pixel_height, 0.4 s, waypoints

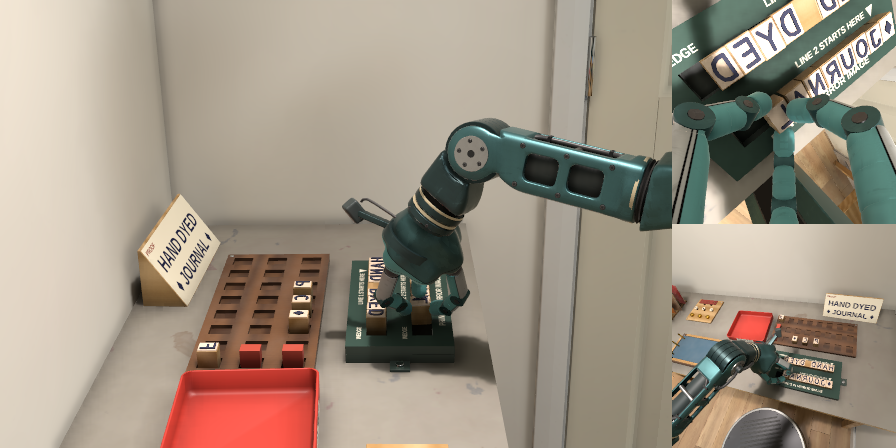R 88 547 1104, 1 86 51, 87 -25 42, 19, tips 0 -20 153, 10 6 150, -19 11 153. Camera 601, -1 37 93, 100 3 0

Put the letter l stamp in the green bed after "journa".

R420300048500500509498t500500500i500500500m500500500
